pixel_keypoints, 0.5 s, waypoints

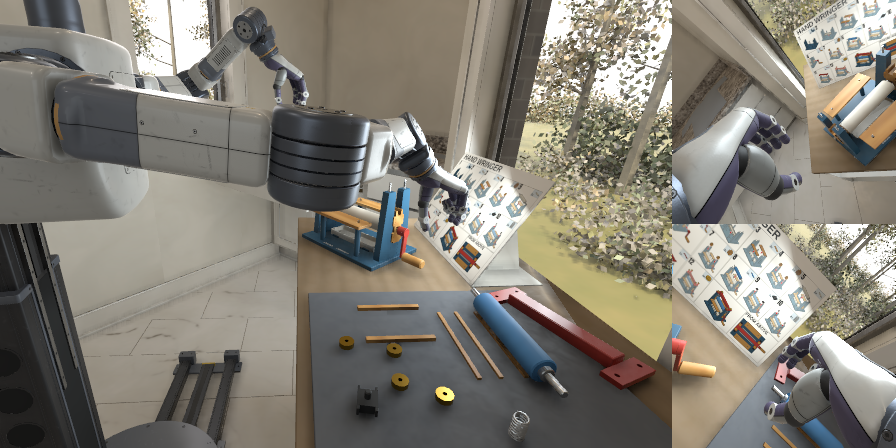R 225 -5 756, 8 91 40, 93 -21 29, 56, tips 15 12 125, 24 82 126, 7 82 125, -10 40 66, -22 39 59. L -133 -343 1015, -5 94 35, -88 13 -46, 42, tips 15 -18 125, 21 -75 125, 4 -76 125, -12 -76 122, -27 -78 109. Base. Camera 1258, 4 -94 -35

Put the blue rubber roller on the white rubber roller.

R681527319651620335694612317t500499500i500500500m500500500r500500500l500500499 L454254500442322498464323502t500501500i500501501r500500500 B500500500
